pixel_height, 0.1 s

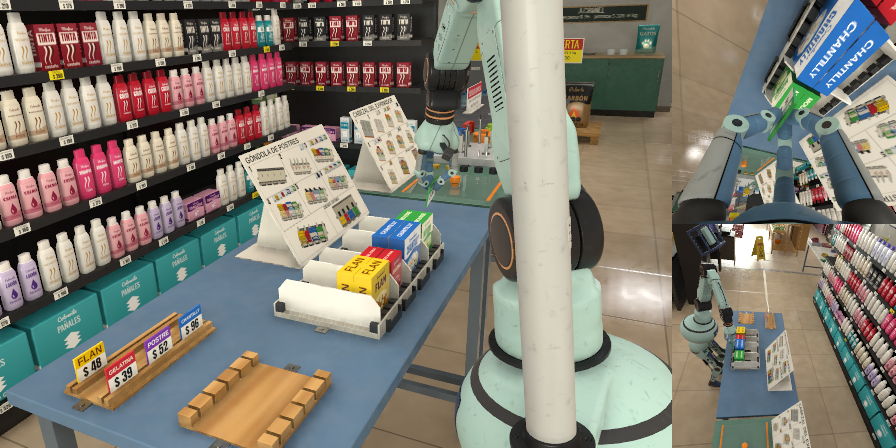R 199 353 1192, -4 97 23, -90 -13 41, 1, tips 0 -11 147, 6 5 146, -6 5 146. Base. Camera 565, -1 35 94, 100 3 0

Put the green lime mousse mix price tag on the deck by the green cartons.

R444192182502500499499t500510495i490493494m510494494 B500500500
